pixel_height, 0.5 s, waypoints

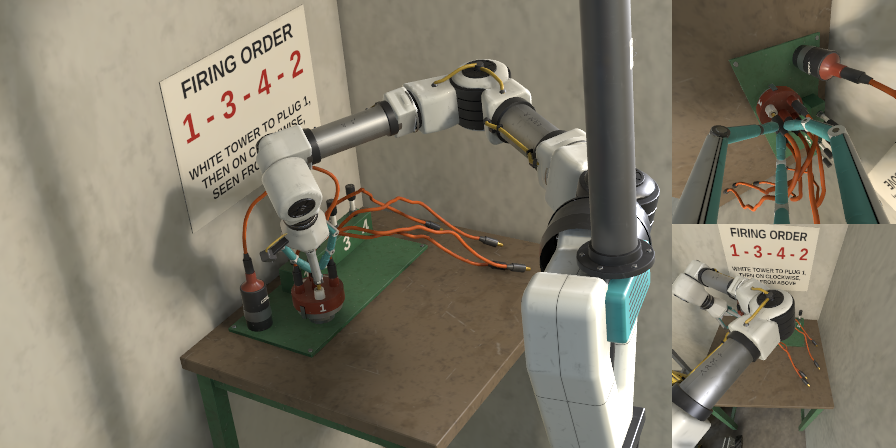R -161 986 1639, 1 83 56, -15 -55 82, 11, tips 0 -16 199, 11 0 199, -8 -1 199. Base. Camera 1125, -6 48 87, 99 13 0

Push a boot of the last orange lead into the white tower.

R316268133500500500489t500505499i487492495m515496494 B500501500
